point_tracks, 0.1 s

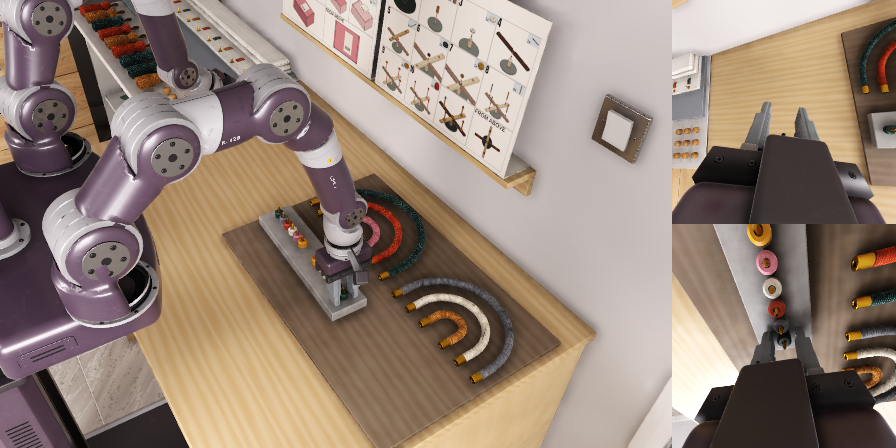R 15 135 1224, 1 74 67, 86 -35 37, 31. L -203 -259 1428, 49 20 85, 30 88 -38, 36. Base. Camera 973, 0 -74 -67
0: (342.6, 248.1, 1.143)
1: (331.2, 296.9, 1.214)
2: (353.6, 286.8, 1.233)
10: (211.5, 89.6, 1.326)
11: (249.1, 119.5, 1.417)
12: (243.2, 99.7, 1.438)
base: (0.000, 0.000, 0.000)

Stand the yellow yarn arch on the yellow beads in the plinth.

0: (342.8, 246.7, 1.140)
1: (331.4, 295.8, 1.211)
2: (353.8, 285.7, 1.230)
10: (211.4, 89.5, 1.326)
11: (249.1, 119.5, 1.417)
12: (243.1, 99.7, 1.438)
